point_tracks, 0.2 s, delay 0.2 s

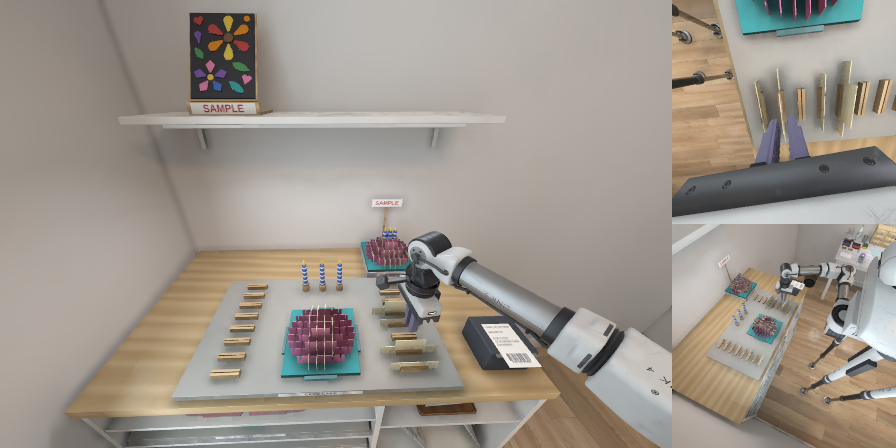R 187 247 557, 0 87 49, -16 -48 86, 12. Base. Camera 620, 0 -87 -49
0: (418.9, 287.2, 0.498)
1: (413.1, 328.3, 0.543)
2: (407.2, 317.0, 0.571)
base: (0.000, 0.000, 0.000)

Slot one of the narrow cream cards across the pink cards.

0: (428.7, 299.4, 0.510)
1: (421.4, 338.7, 0.554)
2: (416.7, 327.0, 0.583)
